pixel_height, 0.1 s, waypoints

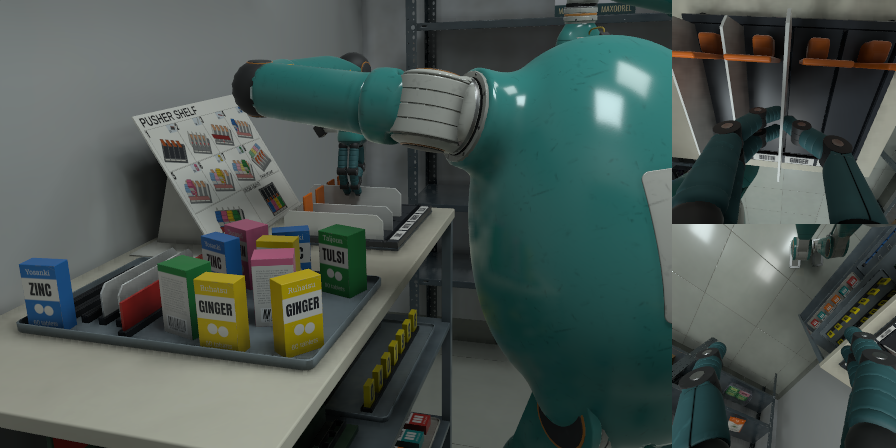R 455 153 1358, 0 100 1, -94 1 -35, 126, tips 0 -75 146, 12 74 147, -12 74 147. L 24 313 1407, -3 100 -8, 34 8 94, 0, tips 0 5 145, 12 -8 146, -12 -9 146. Base. Camera 400, -1 27 96, 100 4 0

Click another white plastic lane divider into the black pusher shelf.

R575101247500500501500 L353197064500500500500t500472481i500523487m500522488
